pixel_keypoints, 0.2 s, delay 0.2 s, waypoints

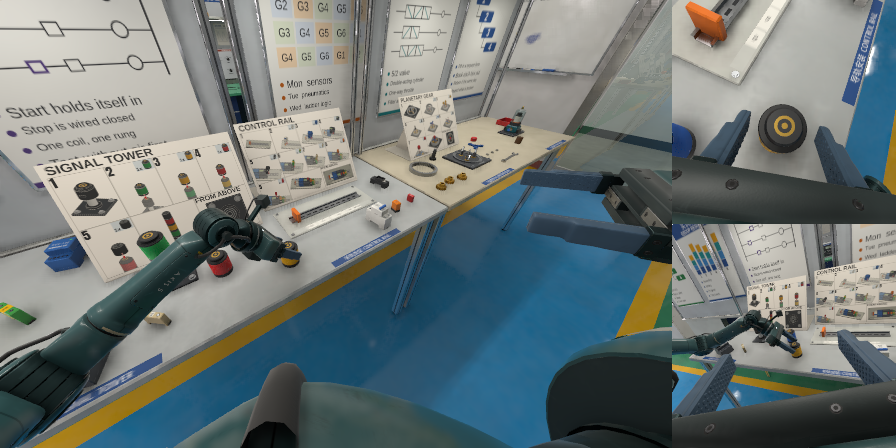R 239 -32 265, -86 -21 47, 50 -53 69, 110. L -131 64 594, 44 27 86, 74 43 -52, 70. Base. Camera 489, 0 -77 -64

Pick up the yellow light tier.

R859488500 L423526544465552538445528535 B500500500
